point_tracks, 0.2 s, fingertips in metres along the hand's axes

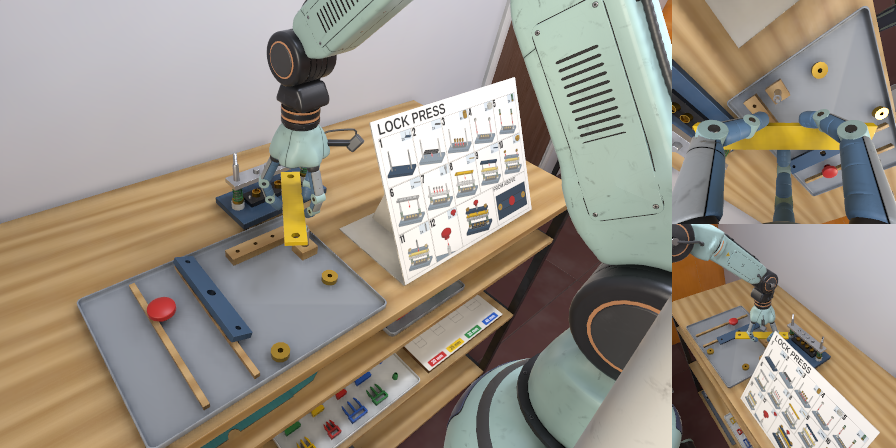R -65 -39 789, -7 78 62, -39 55 -74, 44, tips 0 -28 146, 25 14 146, -30 17 146. Base. Camera 612, 9 -76 -64
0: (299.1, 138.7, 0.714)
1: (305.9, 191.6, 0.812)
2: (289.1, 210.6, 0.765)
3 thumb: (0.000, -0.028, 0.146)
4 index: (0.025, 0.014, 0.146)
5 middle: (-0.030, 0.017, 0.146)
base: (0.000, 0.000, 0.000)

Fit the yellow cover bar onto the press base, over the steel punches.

0: (290.7, 113.7, 0.738)
1: (299.8, 170.5, 0.829)
2: (280.7, 181.4, 0.798)
3 thumb: (0.000, -0.026, 0.145)
4 index: (0.022, 0.014, 0.145)
5 middle: (-0.023, 0.012, 0.145)
